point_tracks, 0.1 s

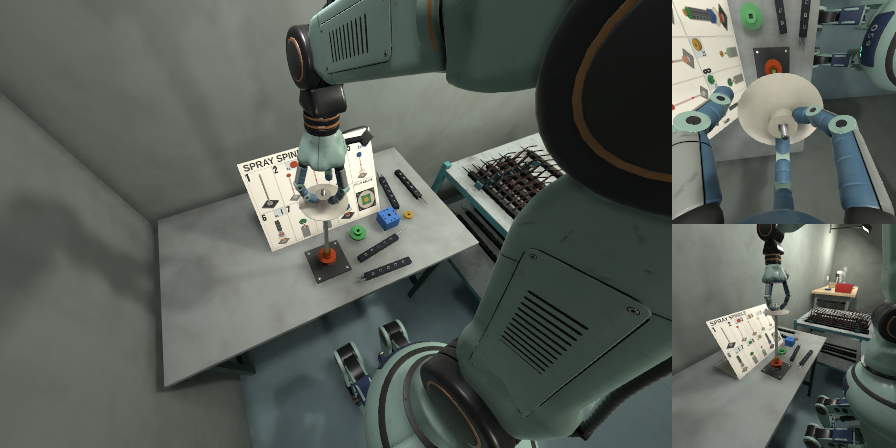R -26 -63 519, -1 67 75, -13 74 -66, 60, tips 0 -70 149, 18 9 146, -21 10 146. Base. Camera 729, 0 -56 -83
0: (321.4, 142.9, 0.429)
1: (325.8, 182.1, 0.545)
2: (319.8, 206.5, 0.493)
3: (0.000, -0.070, 0.149)
4: (0.018, 0.009, 0.146)
5: (-0.021, 0.010, 0.146)
base: (0.000, 0.000, 0.000)

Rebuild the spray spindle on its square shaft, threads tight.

0: (323.7, 144.4, 0.458)
1: (325.9, 190.2, 0.558)
2: (321.2, 205.8, 0.508)
4: (0.008, 0.005, 0.141)
5: (-0.010, 0.007, 0.142)
